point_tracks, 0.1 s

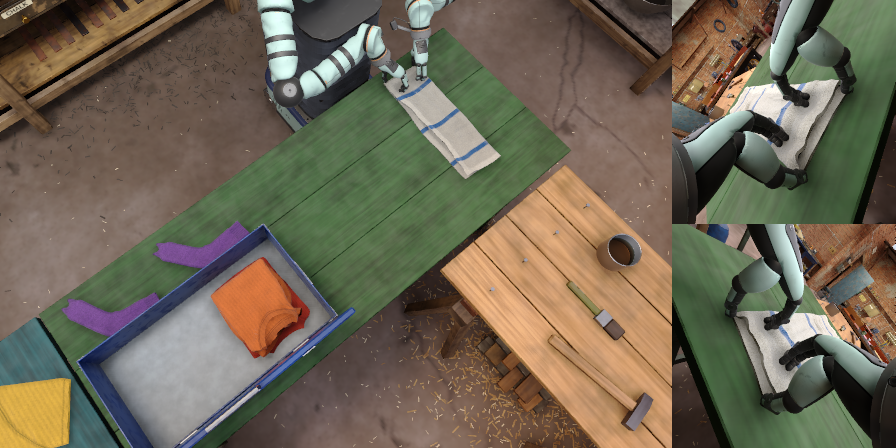R 189 -459 1684, 0 34 94, 88 44 -16, 46, tips 13 11 104, 17 69 105, 3 69 105. L 265 -507 1701, 0 33 94, -24 -91 32, 46, tips 13 -11 104, 17 -69 105, 3 -69 105. Base. Camera 1470, 2 -31 -95
0: (396.8, 59.3, 1.571)
1: (383.6, 78.7, 1.689)
2: (401.8, 86.8, 1.678)
3: (0.013, 0.011, 0.104)
4: (0.017, 0.069, 0.105)
5: (0.003, 0.069, 0.105)
10: (420.9, 45.5, 1.588)
11: (412.3, 61.4, 1.712)
12: (418.1, 77.6, 1.690)
13: (0.013, -0.011, 0.104)
14: (0.017, -0.069, 0.105)
15: (0.003, -0.069, 0.105)
base: (0.000, 0.000, 0.000)

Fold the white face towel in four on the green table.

0: (397.2, 60.5, 1.574)
1: (384.9, 80.0, 1.691)
2: (400.6, 87.1, 1.683)
3: (0.013, 0.015, 0.104)
4: (0.017, 0.065, 0.105)
5: (0.003, 0.065, 0.105)
10: (421.0, 46.7, 1.590)
11: (412.7, 63.4, 1.712)
12: (417.6, 77.3, 1.694)
13: (0.013, -0.016, 0.104)
14: (0.017, -0.064, 0.105)
15: (0.003, -0.065, 0.105)
